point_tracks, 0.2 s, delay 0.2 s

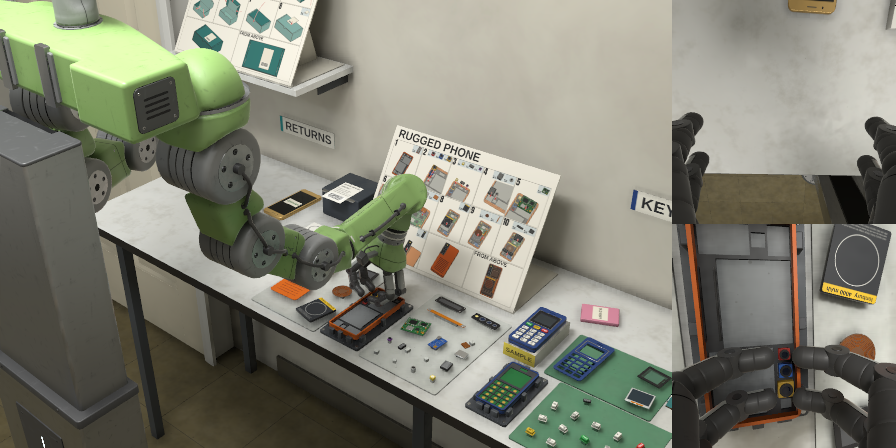R 72 155 1820, -25 85 46, -73 -48 49, 12, tips 18 -14 130, 18 14 131, -18 14 131, -18 -14 131. L -286 -121 2036, 3 86 50, 75 31 -59, 126, tips 18 74 147, 18 -74 147, -18 -74 147, -18 74 147. Base. Camera 1077, -3 -86 -50
0: (384.9, 249.0, 1.764)
1: (374.9, 300.5, 1.812)
2: (363.6, 292.6, 1.828)
3: (0.018, -0.014, 0.130)
4: (0.018, 0.014, 0.131)
5: (-0.018, 0.014, 0.131)
6: (-0.018, -0.014, 0.131)
10: (208.4, 125.1, 1.975)
11: (234.7, 180.7, 1.993)
12: (193.6, 163.4, 2.078)
13: (0.018, 0.074, 0.147)
14: (0.018, -0.074, 0.147)
15: (-0.018, -0.074, 0.147)
16: (-0.018, 0.074, 0.147)
base: (0.000, 0.000, 0.000)

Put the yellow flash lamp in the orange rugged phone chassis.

0: (384.8, 241.1, 1.755)
1: (374.9, 293.2, 1.803)
2: (363.3, 285.2, 1.819)
3: (0.018, -0.014, 0.131)
4: (0.018, 0.015, 0.131)
5: (-0.018, 0.014, 0.130)
